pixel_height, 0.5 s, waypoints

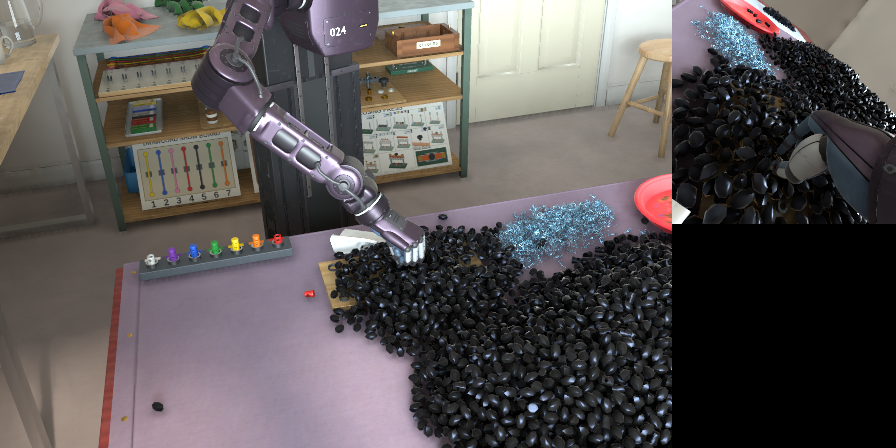R 83 706 1096, 5 99 12, 92 0 -39, 4, tips 12 27 105, 13 51 106, 5 37 62, -8 34 55, -18 33 50. Base. Camera 733, -3 49 87, 100 7 0

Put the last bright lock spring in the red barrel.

R408261026482494507501t500500500i500501500m500500500r500500500l500500500 B500500500
